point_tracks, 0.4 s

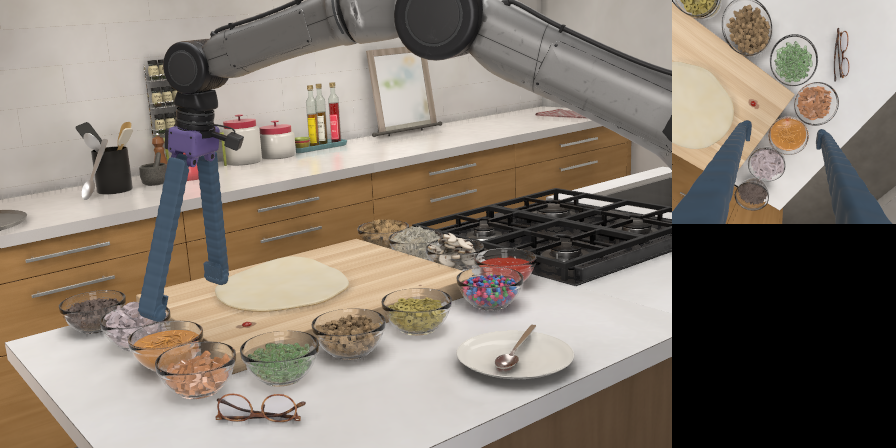R -272 124 1465, -11 94 33, -43 26 -86, 169. Camera 602, -7 -97 -25
0: (188.4, 229.5, 1.425)
1: (214.6, 275.0, 1.546)
2: (152.4, 309.4, 1.383)

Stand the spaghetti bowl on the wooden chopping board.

0: (169.2, 231.9, 1.423)
1: (199.8, 276.7, 1.545)
2: (127.9, 310.9, 1.386)
